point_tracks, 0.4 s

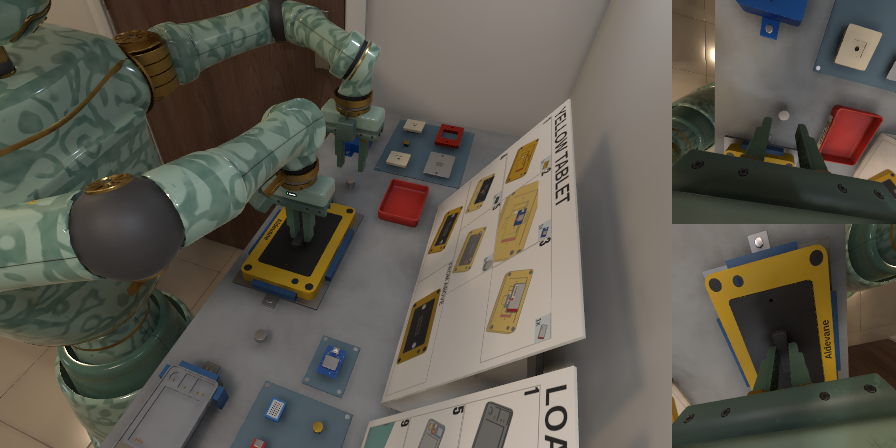R -60 14 735, 0 71 70, -93 -25 26, 15. L 31 -125 839, 0 72 69, 93 25 -26, 34. Camera 565, -1 -71 -70
0: (296.4, 177.2, 0.651)
1: (310.0, 233.4, 0.730)
2: (292.0, 228.3, 0.739)
10: (352.0, 107.2, 0.756)
11: (362.9, 164.2, 0.832)
12: (337.9, 158.6, 0.846)

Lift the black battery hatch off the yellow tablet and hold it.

0: (295.3, 171.9, 0.642)
1: (307.1, 228.7, 0.723)
2: (293.2, 224.9, 0.730)
10: (351.8, 107.1, 0.756)
11: (362.5, 164.3, 0.832)
12: (337.5, 158.6, 0.846)
